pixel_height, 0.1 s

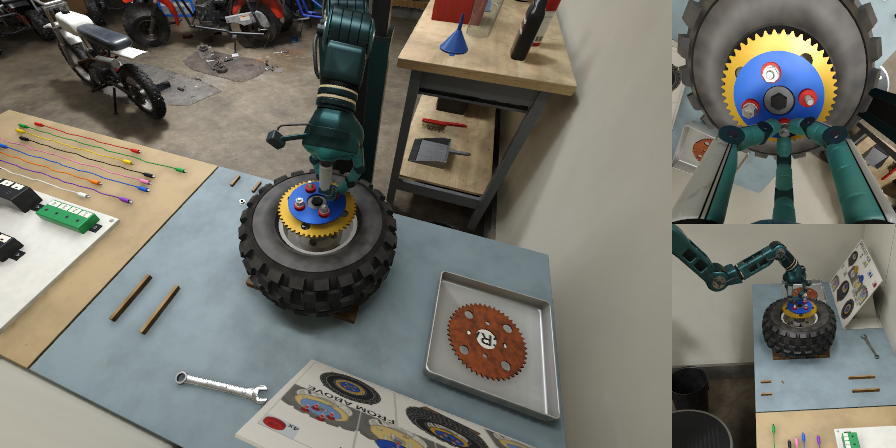R 0 398 417, 0 100 0, 29 0 96, 12, tips 0 -14 153, 13 7 153, -12 7 153. Base. Camera 615, 1 77 64, 100 -1 0

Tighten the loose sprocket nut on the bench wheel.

R333187218500521500488t500521487i474485481m526485481 B500500500
